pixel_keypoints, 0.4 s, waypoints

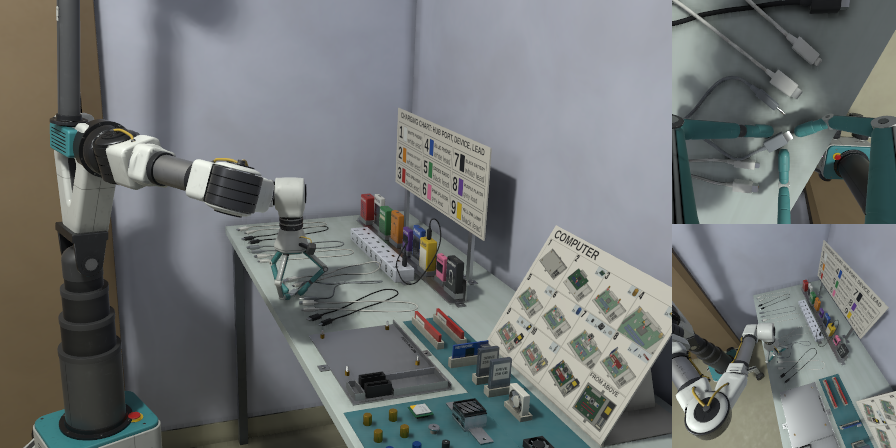R -113 202 2005, -1 95 31, -98 4 -17, 31, tips 0 -22 167, 19 11 167, -19 11 167. Base. Camera 796, 1 -95 -31

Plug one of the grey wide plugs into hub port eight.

R455551500463615500447617501t500505500i496497500m504498500 B500500500
